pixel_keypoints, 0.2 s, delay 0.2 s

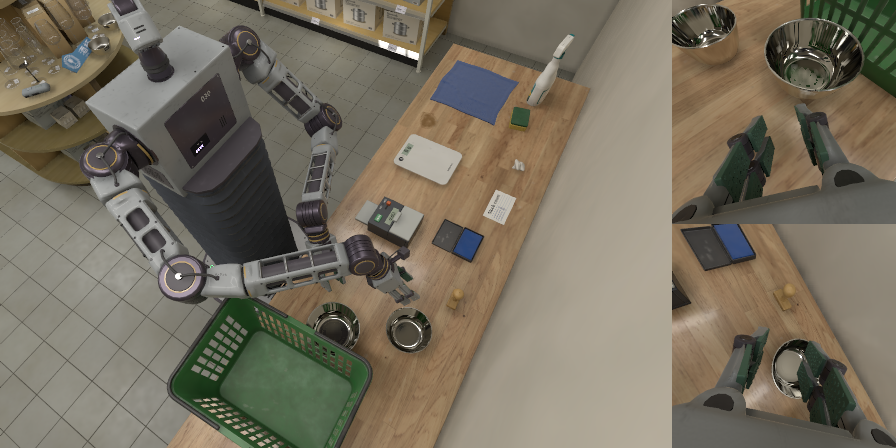R 192 178 1064, 58 46 67, 17 74 -65, 50. L -11 174 1198, 25 89 39, -84 40 -37, 40. Camera 1205, -5 -48 -88

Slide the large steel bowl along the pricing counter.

R553567498572581494575614493 L491537452492598451511582455
